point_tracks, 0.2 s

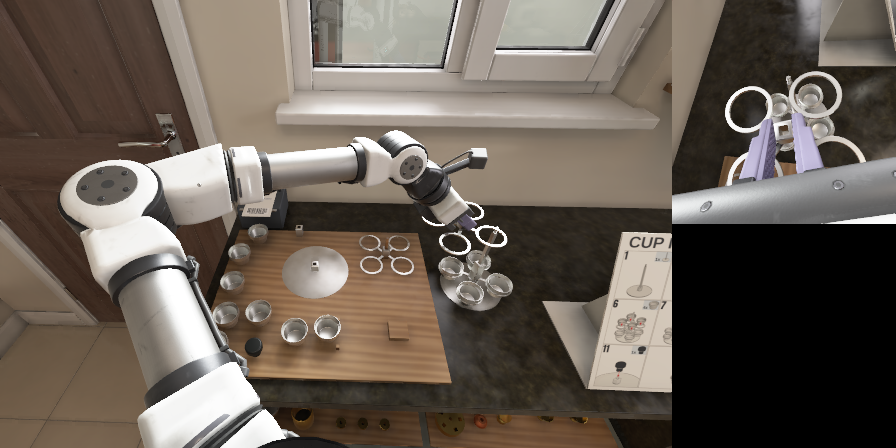R 248 -10 616, 68 40 61, 24 67 -71, 18. Base. Head -15 43. Camera 635, 0 -73 -68
0: (432.8, 189.0, 0.543)
1: (458.9, 211.7, 0.629)
2: (469.2, 224.5, 0.603)
base: (0.000, 0.000, 0.000)
head: (-0.263, 0.749)

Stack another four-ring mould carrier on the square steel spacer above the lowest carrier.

0: (450.8, 189.8, 0.528)
1: (476.2, 214.8, 0.611)
2: (482.5, 221.6, 0.597)
